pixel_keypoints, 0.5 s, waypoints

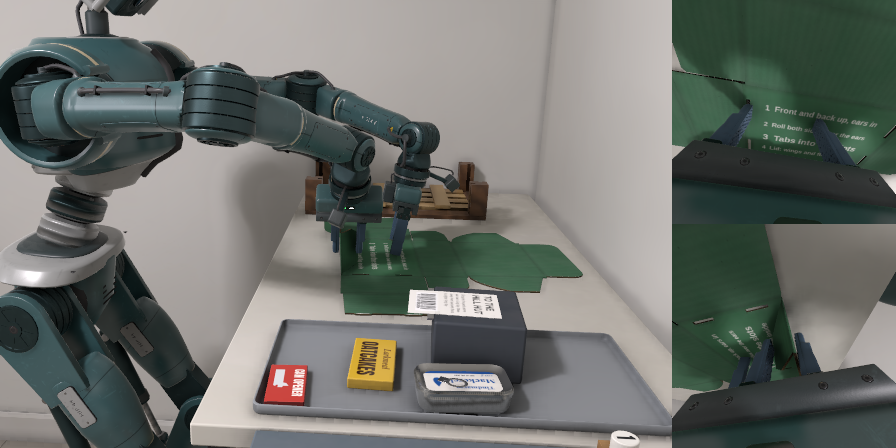R 21 37 1181, -2 75 66, -100 -3 0, 30. L 119 34 1304, -18 94 29, -7 28 -96, 84. Base. Camera 410, 2 -96 -28

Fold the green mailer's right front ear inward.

R528398474548482478499487467 L572448503559547501558522505 B500500500
